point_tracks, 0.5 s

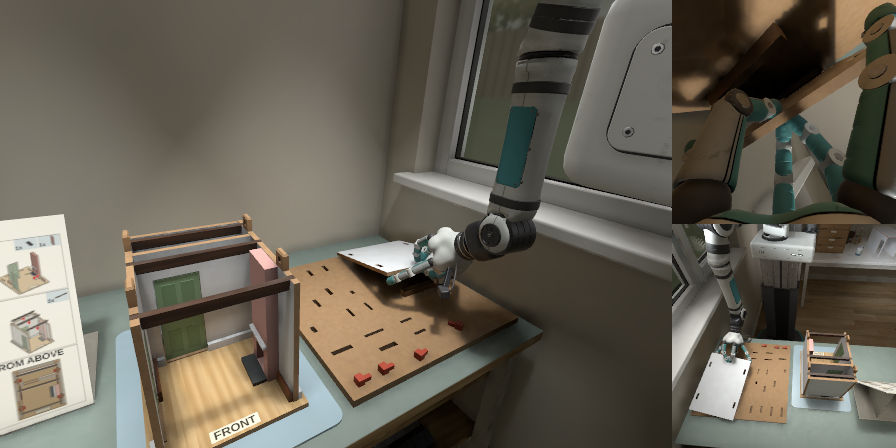R 208 88 802, -35 29 89, -20 -95 23, 7, tips 0 -17 145, 101 -33 138, 7 6 144, -5 7 145, -103 -34 137. Base. Camera 469, 5 -93 -36
0: (454.8, 248.6, 0.695)
1: (422.8, 265.2, 0.799)
2: (419.9, 254.2, 0.805)
3: (0.000, -0.017, 0.145)
4: (0.101, -0.033, 0.138)
5: (0.007, 0.006, 0.144)
6: (-0.005, 0.007, 0.145)
7: (-0.103, -0.034, 0.137)
base: (0.000, 0.000, 0.000)

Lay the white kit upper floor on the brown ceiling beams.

0: (434.2, 209.8, 0.688)
1: (408.1, 229.9, 0.796)
2: (406.5, 221.9, 0.801)
3: (0.000, -0.004, 0.137)
4: (0.097, -0.031, 0.140)
5: (-0.002, -0.003, 0.137)
6: (0.004, -0.005, 0.136)
7: (-0.099, -0.032, 0.140)
